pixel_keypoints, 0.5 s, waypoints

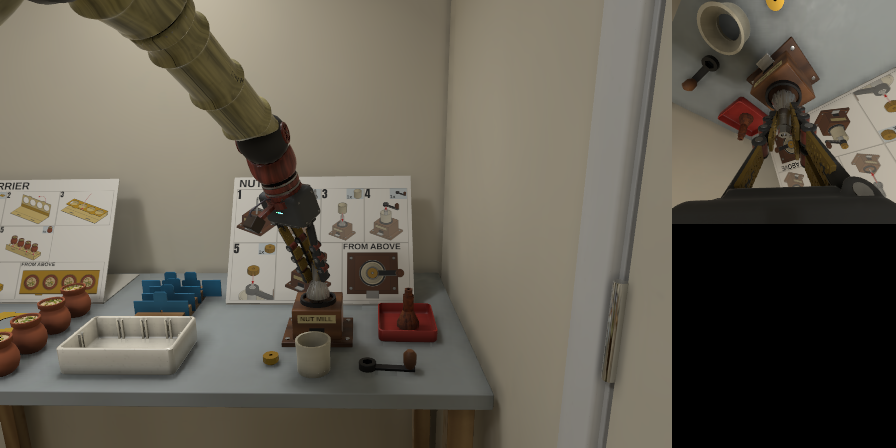R -38 86 925, 28 80 53, -77 -14 63, 19. Camera 444, -2 -97 -25

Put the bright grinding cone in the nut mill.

R457496507484576505474570501
